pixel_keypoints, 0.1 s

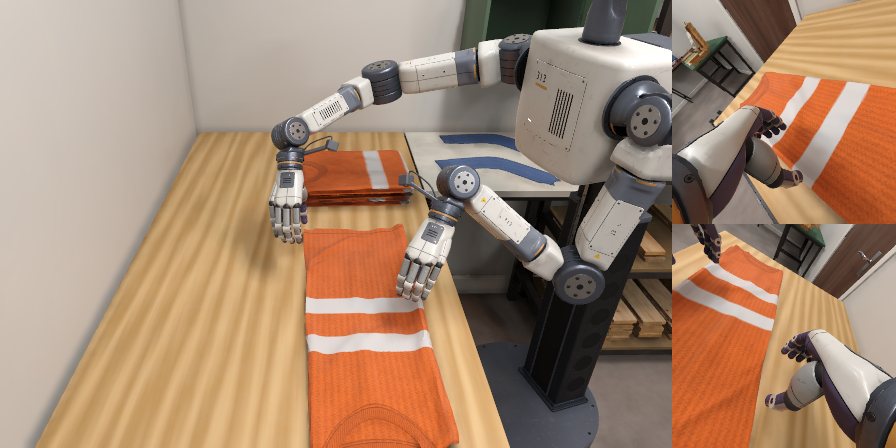R -85 10 1253, 13 86 50, -16 52 -84, 70, tips 15 4 125, 21 89 125, 4 90 126, -12 90 122, -28 92 108. L 157 116 1103, -12 81 57, 48 -46 75, 71, tips 15 -4 124, 21 -90 125, 4 -89 125, -12 -90 122, -28 -92 108. Base. Camera 1570, 1 -85 -52

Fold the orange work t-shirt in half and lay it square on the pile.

R455437500468490500459520500t500500500i500500500m500500500r500500500 L580506514577559511559590517i500500500m500500500r500500500l500500500 B500500519
